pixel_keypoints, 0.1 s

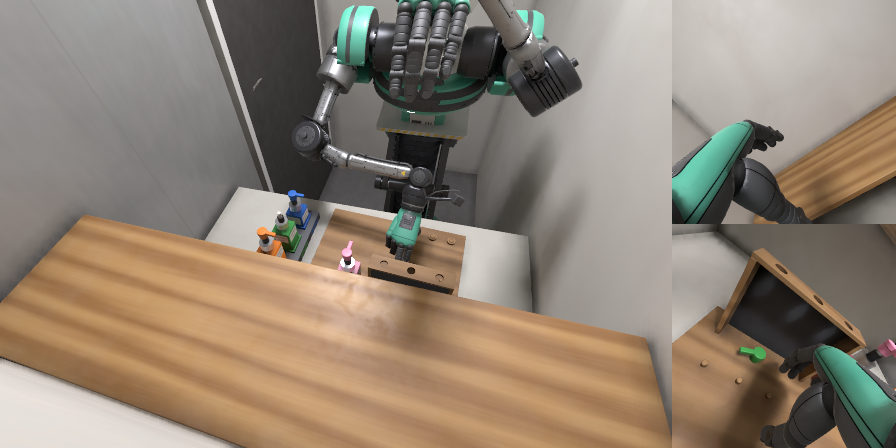R 191 89 922, 3 69 72, -43 66 -62, 69, tips 15 4 124, 24 89 126, 7 89 125, -10 40 66, -21 39 60. L 88 -171 420, -7 91 40, 28 -36 89, 96, tips 15 12 123, 21 -106 124, 4 -106 125, -13 -107 122, -28 -104 102. Base. Camera 855, -8 -62 -78

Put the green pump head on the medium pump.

R586518488582546486573579492t500500500i500500500m500500500r500500501l501500499 L585131500t500500500 B500500500
